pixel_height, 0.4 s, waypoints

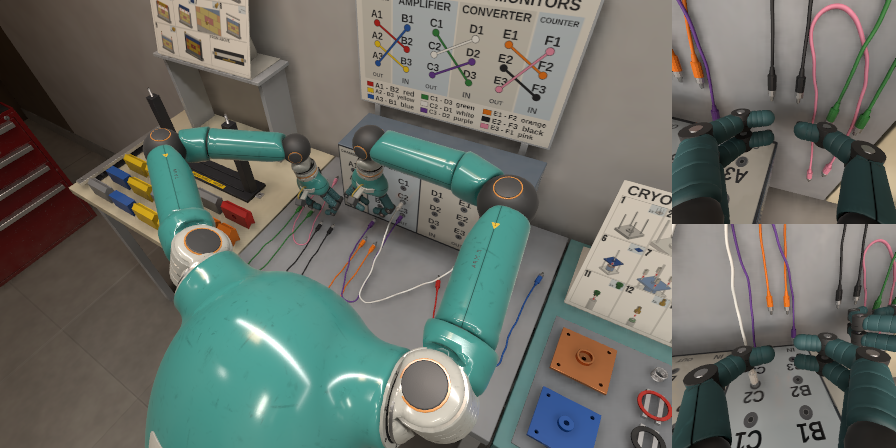R 15 737 709, -2 99 14, -83 -10 55, 18, tips 0 -18 130, 12 17 130, -12 18 131. L -110 814 794, 19 98 5, -88 14 45, 19, tips 0 19 130, 12 -17 131, -12 -17 131. Base. Camera 868, -7 74 67, 100 10 0

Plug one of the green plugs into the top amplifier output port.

R366208131501499501499t500500500i500500500m500500500 L322209050500500500501t500500500i500500500m500500500 B500500500
